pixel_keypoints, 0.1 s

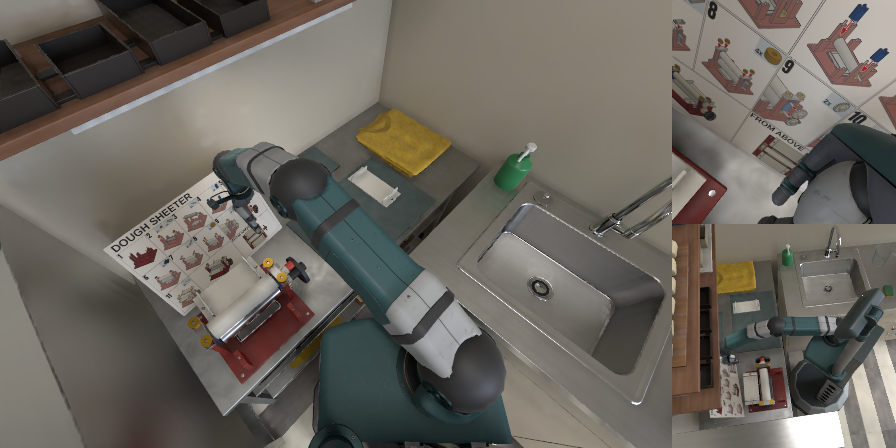R -246 15 898, 42 82 39, -50 -15 86, 5, tips 15 32 124, 15 61 125, 6 43 74. Base. Camera 917, 0 -53 -85

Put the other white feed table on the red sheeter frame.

R417440532432496519431492529t500501500i500500500m500500499 B500500500
